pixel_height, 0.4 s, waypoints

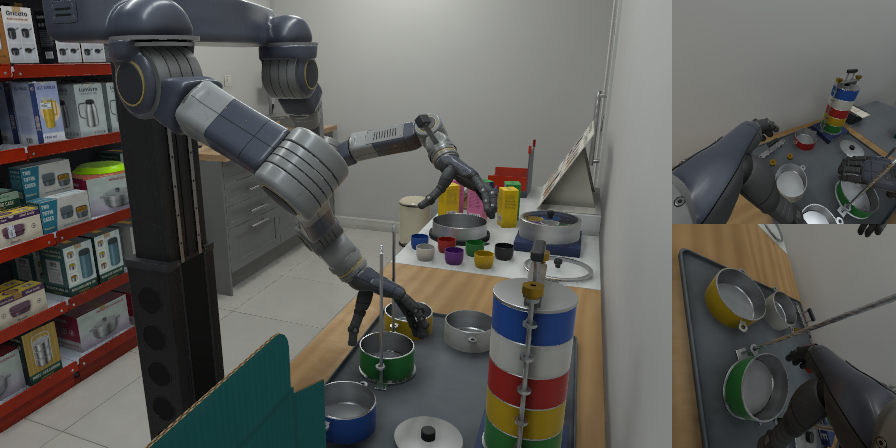R 82 494 910, 6 95 -31, 97 2 25, 96, tips 15 -17 120, 21 110 122, 4 112 123, -13 112 118, -28 110 98. L 242 306 1108, -32 76 -56, -82 7 57, 96, tips 15 28 114, 21 -120 115, 4 -121 117, -13 -120 114, -29 -114 95. Base. Camera 575, -1 29 96, 100 2 0

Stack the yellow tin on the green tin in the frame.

R385288178505502499500t500500499i500502500m500499499r500500500l500500501 L435250195538493483500t500491506i500508505m500508505r500506504l500504503 B500500500
